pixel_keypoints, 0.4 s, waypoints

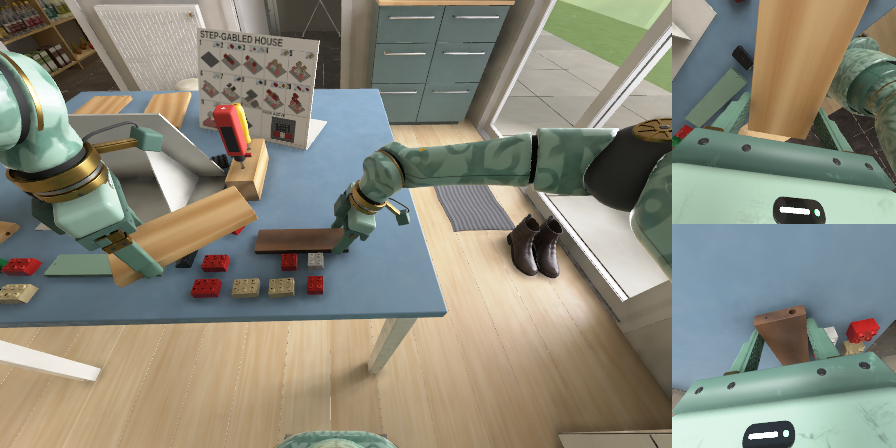R 3 30 577, -42 59 68, 2 76 -65, 59. L -280 32 365, 0 64 77, 62 61 -50, 85. Base. Head 0 50. Camera 481, 0 -64 -77

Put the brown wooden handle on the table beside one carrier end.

R529453459501490461502526470 L240438498315565506300502493 B500500500
